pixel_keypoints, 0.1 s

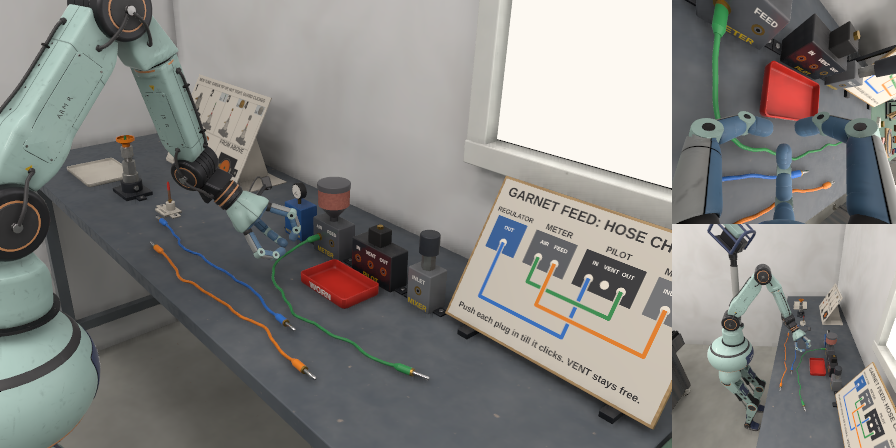R -99 47 1326, 73 64 25, 29 4 -95, 27, tips 0 -22 133, 19 11 133, -18 11 133. Base. Camera 1533, 0 -91 -42

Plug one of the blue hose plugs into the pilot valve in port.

R409477490449538481450543479t500499500i500500500m500500500 B500500500
